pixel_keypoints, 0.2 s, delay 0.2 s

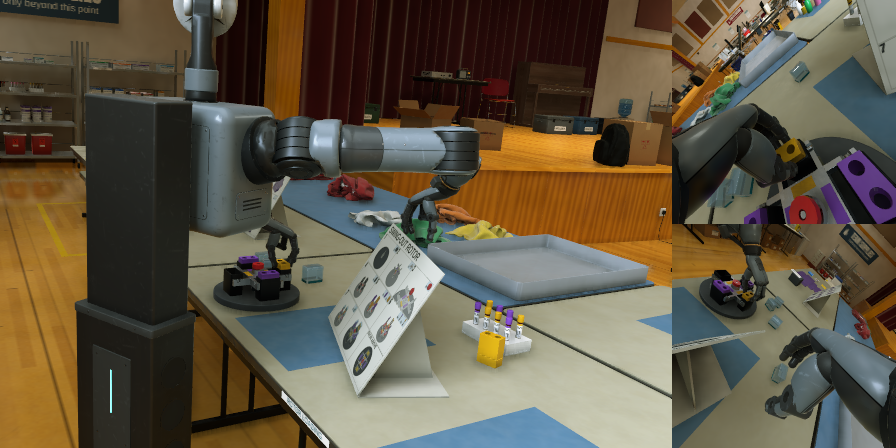R 217 21 1674, -7 97 22, -62 -22 75, 60, tips 17 9 123, 27 85 124, 6 85 124, -13 40 66. L -153 106 1819, -5 97 24, -86 8 -50, 26, tips 17 -26 124, 25 -69 125, 6 -69 124, -14 -43 56. Base. Camera 1425, 8 -97 -23

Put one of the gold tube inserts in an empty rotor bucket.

R614482453622559452595545455t500499500i500500500m500501500r500500500 L447485498436548496455544500t500508500i501493500m500492500r500501505 B500500500
